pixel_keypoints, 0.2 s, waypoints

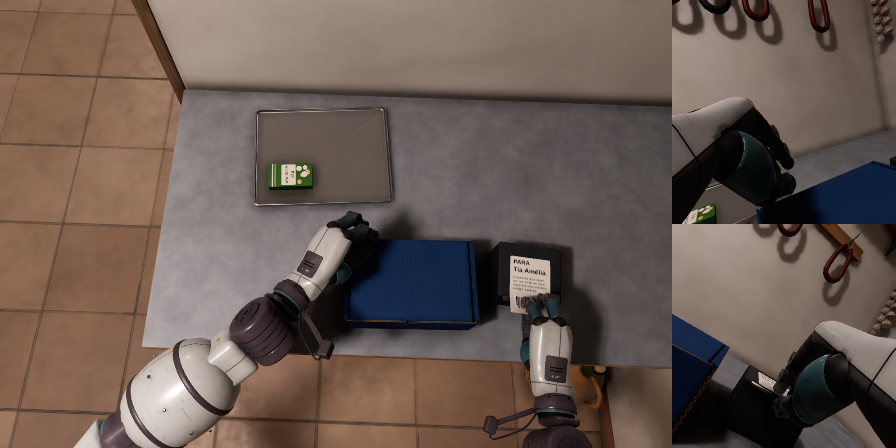R 359 160 966, 10 -42 90, 11 -90 -43, 3, tips 21 46 154, 30 69 155, 6 70 155. L 55 35 956, 60 -15 78, -17 94 31, 6, tips 22 -45 153, 30 -71 154, 6 -72 154. Base. Camera 1044, 1 -35 -94

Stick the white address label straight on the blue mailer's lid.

R710690497691634496694622499t502517494i500488495m501494497 L489547501528539501530516500t500500500i500500500m500499500 B500500500
